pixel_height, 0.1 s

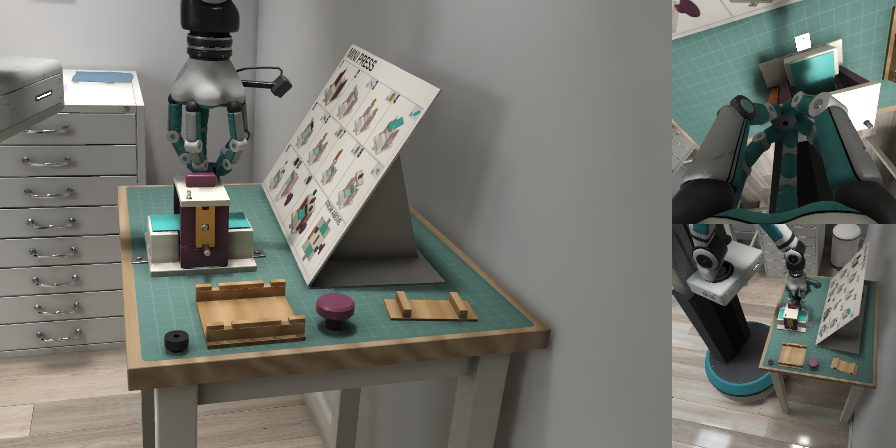R -159 291 973, 0 100 0, -80 0 -60, 18, tips 0 -18 146, 16 -12 144, 15 10 145, -1 15 144, -13 5 144. Base. Camera 411, 3 35 94, 100 -7 0

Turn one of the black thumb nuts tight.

R207163120500487500496t500527482i471521474m471479474r506467475l534489475 B500500500
